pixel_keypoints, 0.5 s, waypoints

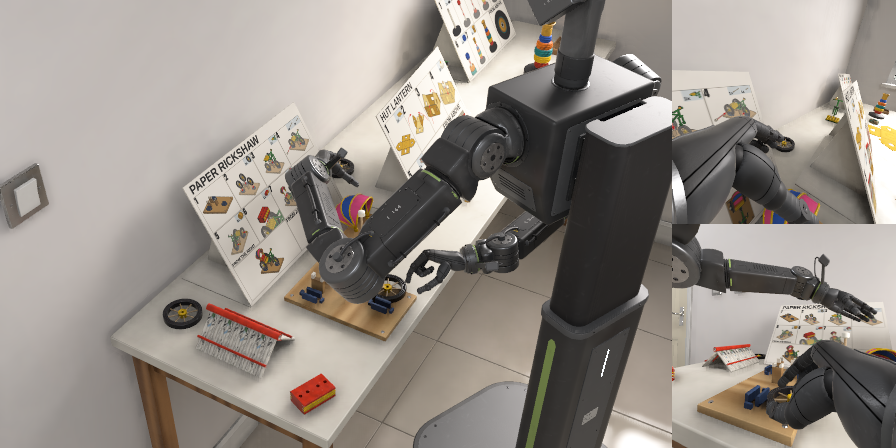R 170 128 1728, -66 75 -3, -75 -66 4, 10, tips 12 23 104, 13 56 105, 5 37 62, -9 33 56, -18 33 49. L 20 -122 1838, 66 25 71, 45 62 -64, 81, tips 13 10 103, 18 -89 104, 3 -90 105, -11 -90 102, -24 -88 86. Base. Camera 1984, 0 -80 -60

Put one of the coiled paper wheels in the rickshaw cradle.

R621525485586587507578577503t499500500i499500500m500500500r500500499l500500500 L472394500518438500498400500t500500500i500500500m500500500 B500500500
